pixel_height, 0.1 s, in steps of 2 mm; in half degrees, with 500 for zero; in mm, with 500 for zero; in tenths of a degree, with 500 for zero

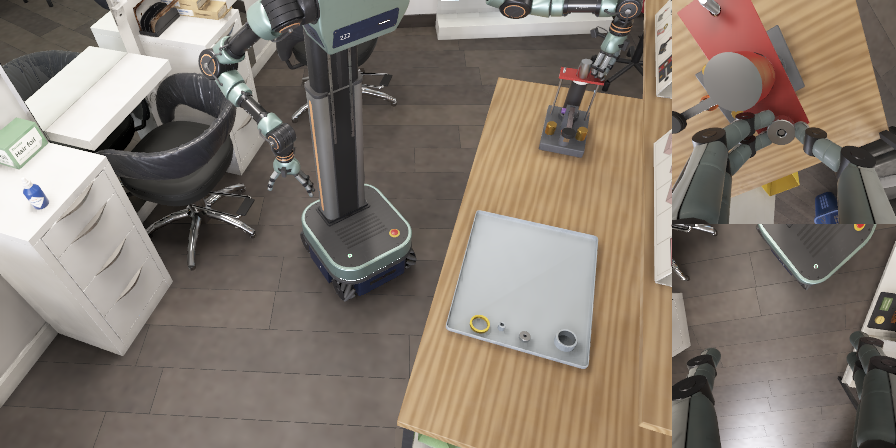R -238 1312 1266, 0 100 0, 99 0 -17, 126, tips 0 -75 146, 12 74 147, -12 74 147. L 811 1060 1488, 0 100 1, 78 0 62, 17, tips 0 17 145, 12 -17 146, -12 -17 146. Base. Camera 2129, -5 77 64, 100 6 0

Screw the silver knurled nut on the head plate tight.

R290188408500500500500t500500500i500500500m500500500 L602072535499520500486t500499500i500500499m500500499 B500500500
